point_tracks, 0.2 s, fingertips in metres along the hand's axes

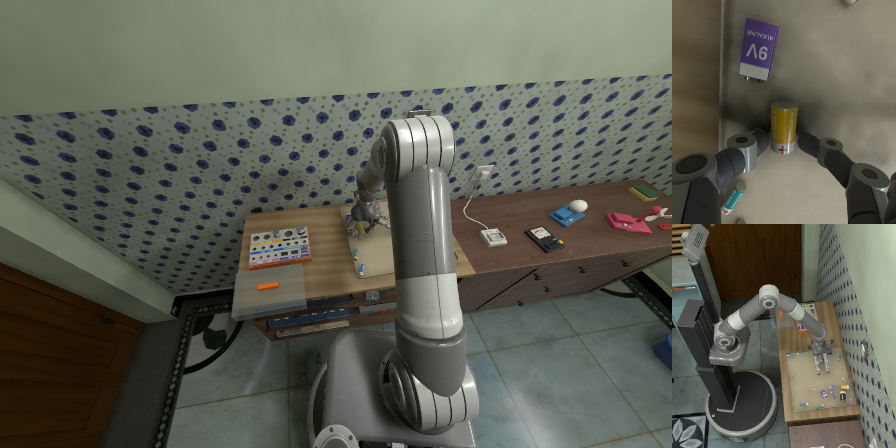R 114 29 967, 0 63 78, 95 -23 19, 29, tips 0 -28 176, 30 125 157, 0 25 178, -30 124 158. Base. Camera 1651, 0 -63 -78
0: (364.3, 211.2, 0.873)
1: (356.1, 231.1, 0.962)
2: (366.7, 228.4, 0.971)
3 thumb: (0.000, -0.028, 0.176)
4 index: (0.030, 0.125, 0.157)
5 middle: (0.000, 0.025, 0.178)
6 ring: (-0.030, 0.124, 0.158)
base: (0.000, 0.000, 0.000)

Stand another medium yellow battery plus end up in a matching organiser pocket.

0: (364.4, 211.2, 0.873)
1: (357.2, 230.9, 0.963)
2: (365.8, 228.7, 0.970)
3 thumb: (0.000, -0.022, 0.176)
5 middle: (0.000, 0.021, 0.179)
6 ring: (-0.030, 0.125, 0.157)
